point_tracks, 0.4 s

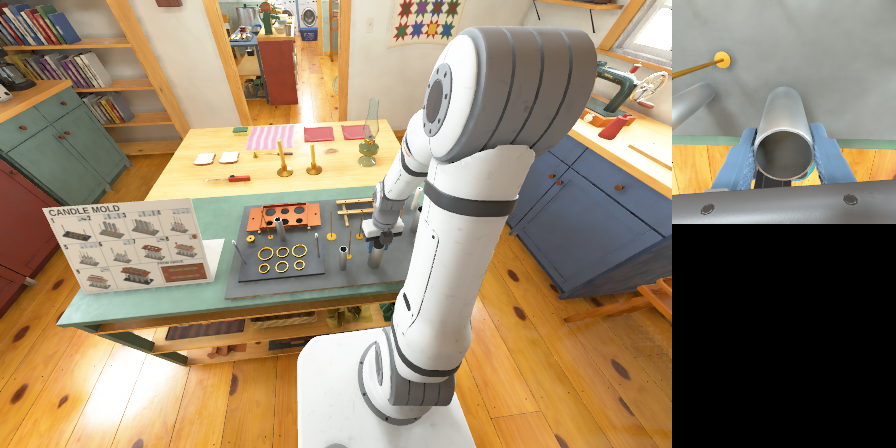R 135 76 734, 0 66 76, 98 -16 15, 43. Base. Head -7 49. Camera 739, 0 -66 -75
0: (382.6, 222.0, 0.644)
1: (367.2, 248.1, 0.730)
2: (385.8, 244.7, 0.739)
base: (0.000, 0.000, 0.000)
head: (-0.122, 0.855)

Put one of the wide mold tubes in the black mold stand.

0: (386.2, 196.1, 0.571)
1: (370.2, 228.2, 0.658)
2: (387.6, 225.2, 0.666)
base: (0.000, 0.000, 0.001)
head: (-0.120, 0.855)
